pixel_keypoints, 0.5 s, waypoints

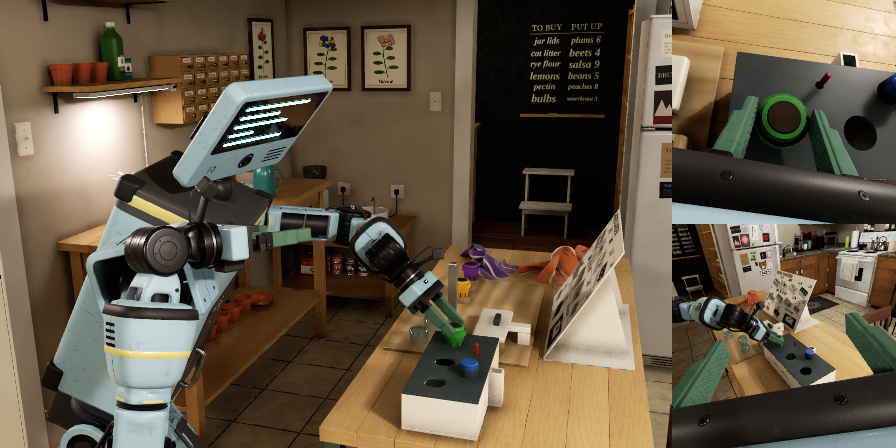R -87 15 1120, 77 -11 62, 63 3 -78, 110. L 249 215 1515, 67 72 -17, -45 22 -86, 49. Base. Camera 703, -2 -97 -24

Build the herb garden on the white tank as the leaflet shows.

R377527499421511500468515500 L577603503610672505619657502 B500500500
